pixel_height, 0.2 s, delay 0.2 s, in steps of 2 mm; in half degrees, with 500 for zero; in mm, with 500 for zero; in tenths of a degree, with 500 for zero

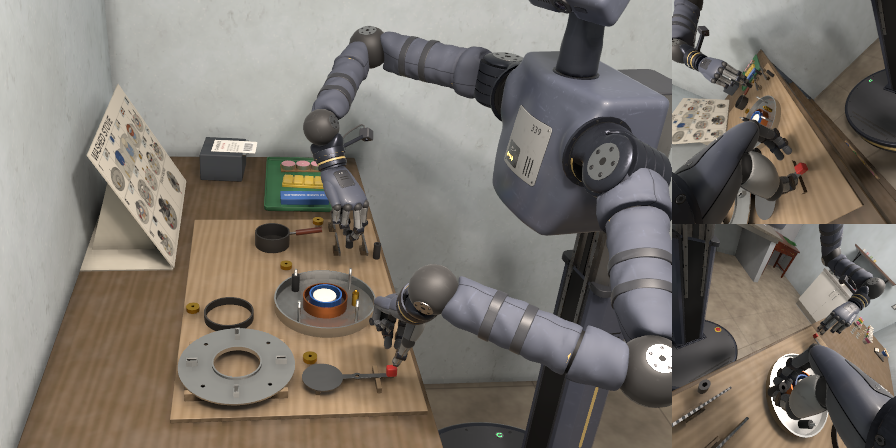R 70 757 1336, 0 100 0, 54 0 -84, 6, tips 15 35 124, 24 55 126, 7 57 125, -10 42 57, -21 41 52. L 144 795 1008, -17 98 -1, 10 0 -99, 28, tips 15 -25 125, 24 -68 125, 6 -67 125, -10 -40 66, -21 -39 59. Base. Camera 1732, 3 48 87, 100 -5 0

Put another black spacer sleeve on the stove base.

R351249483500497500494t502513496i498493497m499494497r500501499l500501499 L395349468500500500499t500500500i500500500m500501500r500500500l500500500
